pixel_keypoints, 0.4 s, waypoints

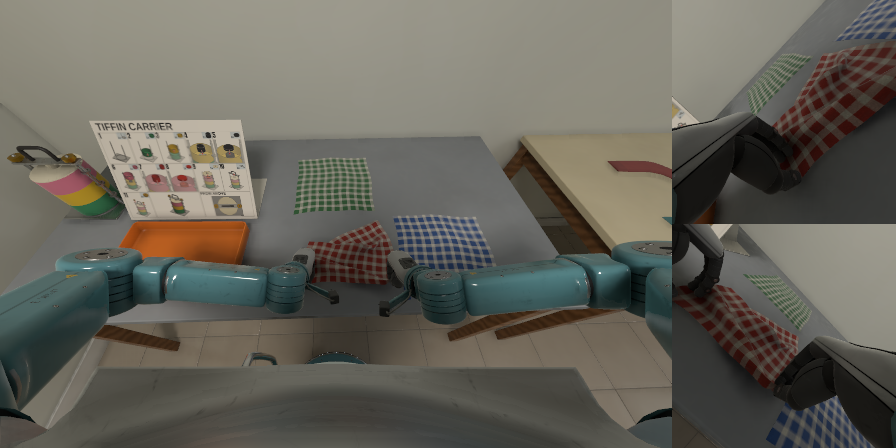R 144 142 580, 0 57 82, -9 -82 57, 0, tips 13 43 122, 17 54 124, 4 53 123. L -74 139 618, 0 57 82, 0 82 -57, 23, tips 15 -28 125, 21 -65 126, 4 -66 125. Base. Head 0 55. Camera 611, 0 -57 -82

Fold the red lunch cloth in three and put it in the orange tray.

R566549500t505524488i502483492m501494497 L467546508t500500500i500500500m500500500 B500500500 E500500
